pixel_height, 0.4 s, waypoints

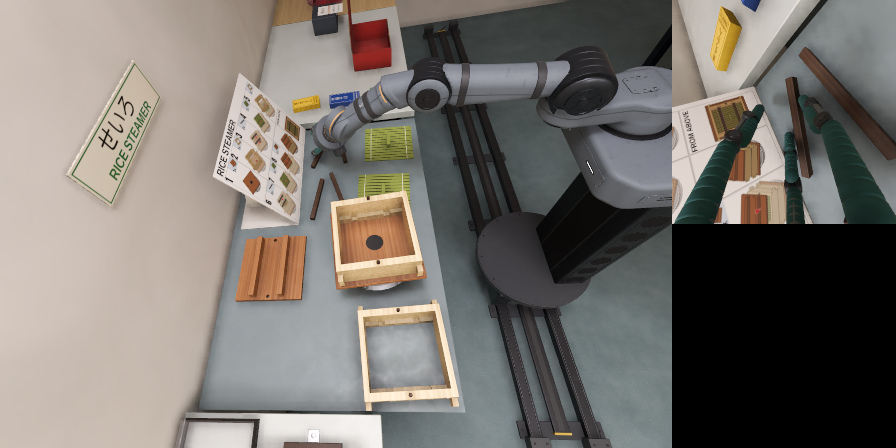R -186 785 814, -38 73 57, 92 34 18, 62. Base. Camera 813, -13 85 51, 99 16 0

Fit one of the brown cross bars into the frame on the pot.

R318143022500500500460 B500500500
